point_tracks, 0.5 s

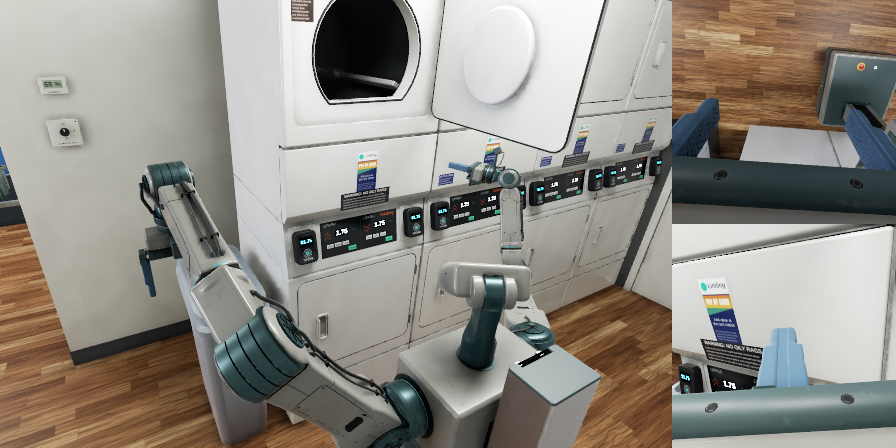R 437 -221 1496, -84 -30 45, 53 -30 79, 0. L -302 115 794, -3 90 43, 88 -18 44, 110. Camera 1726, 2 -90 -43
0: (483.4, 171.9, 1.442)
1: (450.4, 164.7, 1.488)
2: (452.0, 163.7, 1.504)
10: (175.2, 226.4, 0.743)
11: (216.8, 272.7, 0.822)
12: (148.6, 288.8, 0.765)

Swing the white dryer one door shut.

0: (513.1, 147.2, 1.408)
1: (480.8, 133.8, 1.431)
2: (481.6, 132.9, 1.447)
10: (175.3, 226.3, 0.742)
11: (216.9, 272.6, 0.822)
12: (148.7, 288.7, 0.765)
